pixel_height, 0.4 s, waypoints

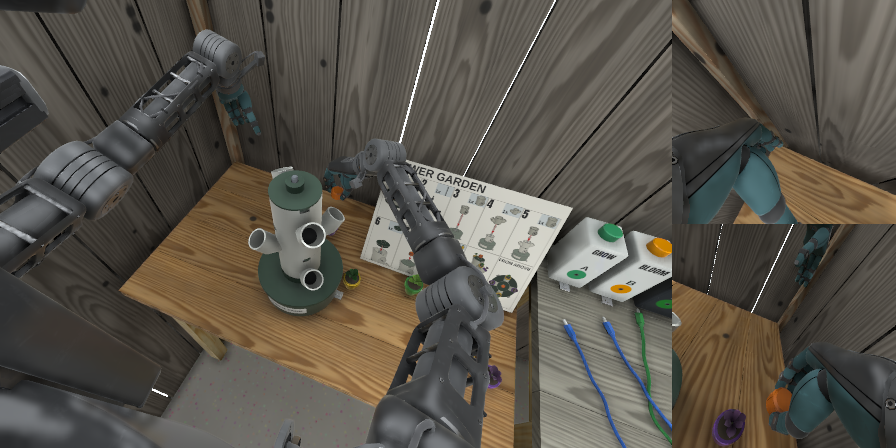R 39 635 603, -5 100 2, -68 -5 73, 26, tips 15 25 124, 24 66 125, 6 66 125, -10 41 58. L -205 521 730, 30 94 -18, 46 -30 -83, 96, tips 16 17 120, 21 -108 123, 4 -112 123, -12 -112 119. Base. Camera 779, 4 79 61, 100 -5 0

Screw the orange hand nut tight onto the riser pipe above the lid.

R334177233502476504485t501519495i498490497m500490496r500501498 L250124258t500501500i500496497m500499500r500500500 B500500500
